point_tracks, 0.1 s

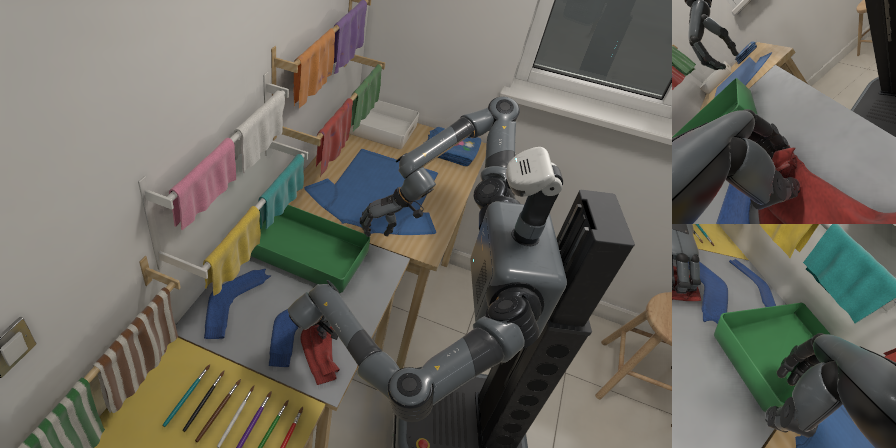R 132 24 1760, -6 73 69, -100 -9 0, 40, tips 17 19 123, 26 75 124, 6 75 124, -15 75 121. L -24 303 1607, -6 71 70, -48 60 -64, 28, tips 17 -25 123, 26 -69 124, 6 -70 124, -15 -69 121. Base. Camera 1346, 7 -73 -68
0: (381.3, 202.0, 1.678)
1: (386.1, 231.4, 1.760)
2: (367.3, 229.7, 1.760)
3: (0.017, 0.019, 0.123)
4: (0.026, 0.075, 0.124)
5: (0.006, 0.075, 0.124)
6: (-0.015, 0.075, 0.121)
10: (328.7, 302.8, 1.522)
11: (322.5, 334.2, 1.591)
12: (330.7, 322.2, 1.622)
13: (0.017, -0.025, 0.123)
14: (0.026, -0.069, 0.124)
15: (0.006, -0.070, 0.124)
16: (-0.015, -0.069, 0.121)
base: (0.000, 0.000, 0.000)

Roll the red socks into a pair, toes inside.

0: (381.2, 202.0, 1.678)
1: (386.1, 231.4, 1.760)
2: (367.2, 229.7, 1.760)
5: (0.006, 0.074, 0.124)
10: (331.3, 300.2, 1.532)
11: (321.5, 335.6, 1.585)
12: (331.5, 322.4, 1.628)
13: (0.017, -0.020, 0.124)
14: (0.026, -0.075, 0.124)
15: (0.006, -0.078, 0.124)
16: (-0.015, -0.074, 0.121)
